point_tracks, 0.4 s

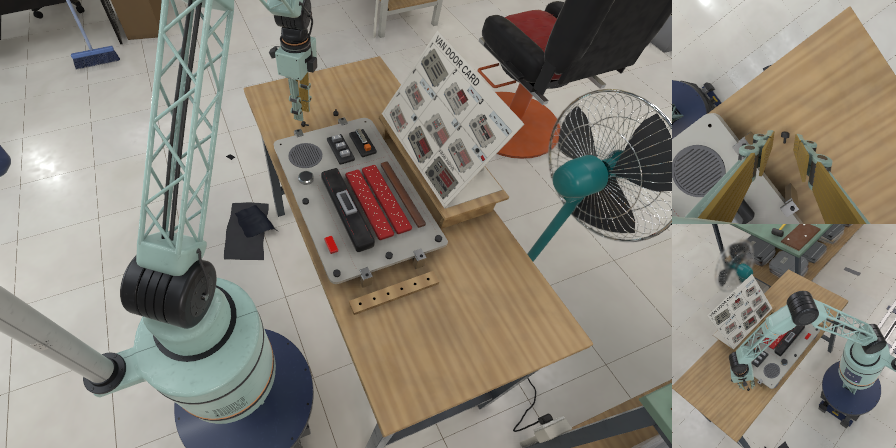R -117 -392 1434, 0 57 82, 39 -75 53, 40. Base. Camera 1036, 0 -57 -82
0: (297.9, 78.4, 1.336)
1: (296.8, 113.9, 1.418)
2: (304.4, 103.2, 1.450)
base: (0.000, 0.000, 0.000)

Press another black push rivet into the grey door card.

0: (282.9, 77.0, 1.356)
1: (296.0, 113.1, 1.418)
2: (303.5, 102.3, 1.449)
